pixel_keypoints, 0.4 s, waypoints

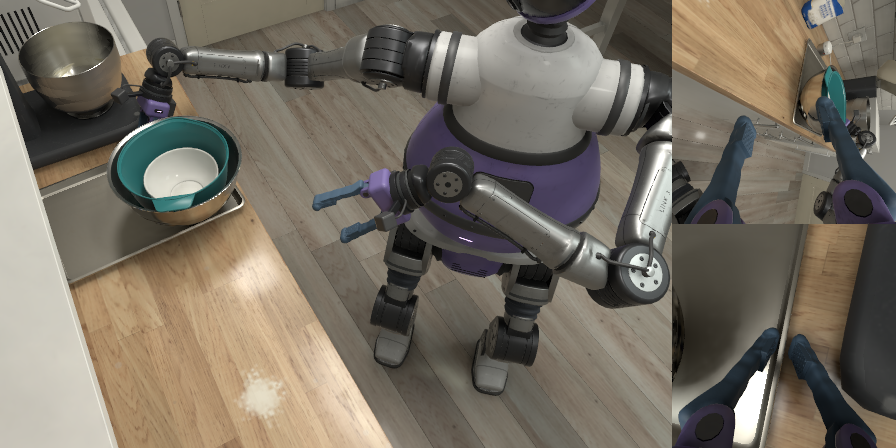R -435 -173 1332, -36 85 38, -48 -52 71, 14. L -1 -10 997, -84 31 45, -54 -64 -55, 70. Camera 970, 0 -61 -79

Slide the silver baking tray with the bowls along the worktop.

R318308501309390498304376505 L561454501484464502511513499
